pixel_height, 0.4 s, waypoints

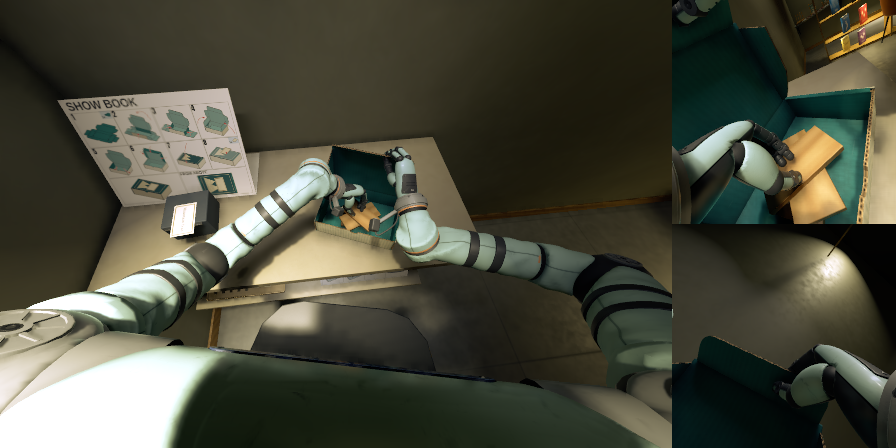R 116 390 381, -27 41 87, 14 -88 46, 0, tips 15 42 101, 14 51 106, 4 49 107. L 57 560 350, 16 97 -17, -78 1 -63, 16, tips 13 -25 105, 18 -53 106, 3 -55 105. Base. Head 6 56. Camera 604, -1 88 48, 100 1 0

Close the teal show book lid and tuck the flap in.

R384165190526500492500t500515492i502480492m500488494 L356211038499500501505t500500500i500500500m500491504 B500500500
